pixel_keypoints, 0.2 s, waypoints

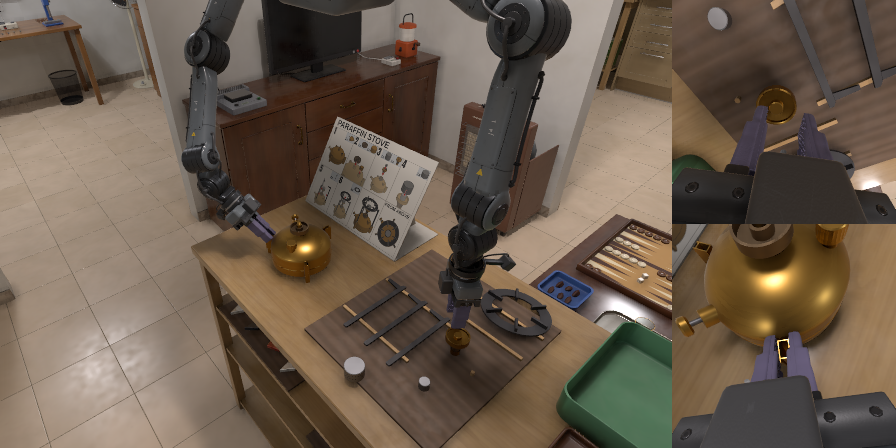R -193 32 1303, 69 69 23, -31 57 -76, 12. L 256 193 968, 1 80 60, -2 -60 80, 34. Base. Camera 854, -2 -81 -59

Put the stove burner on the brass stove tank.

R401471499433511496431518503 L632580500619628500627656499 B500500500
